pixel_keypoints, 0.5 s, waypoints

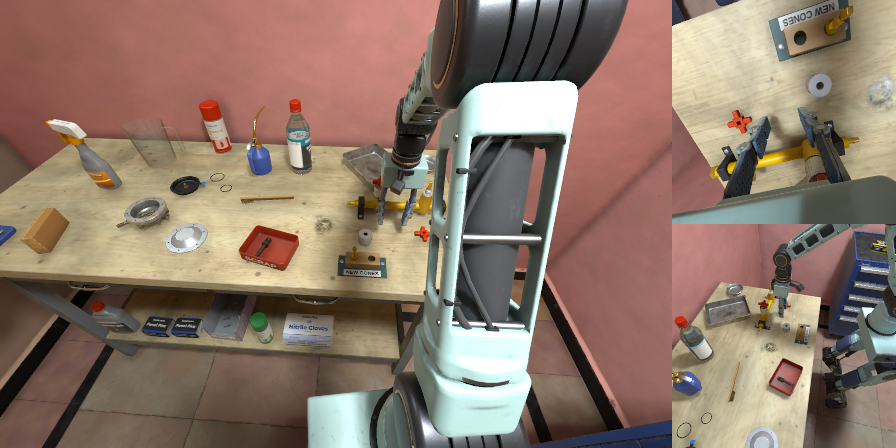R 154 -18 736, 0 68 73, -100 -5 5, 51. Camera 591, 0 -68 -73

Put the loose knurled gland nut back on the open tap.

R560432483566486485540484485
